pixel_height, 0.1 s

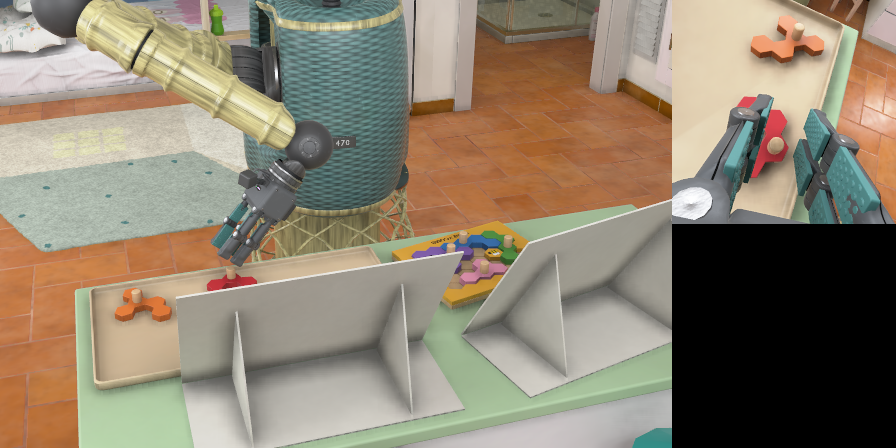R -201 771 1350, -62 74 -26, -39 -1 92, 32. Camera 853, -1 47 88, 100 2 0

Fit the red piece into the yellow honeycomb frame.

R230246081500501500500
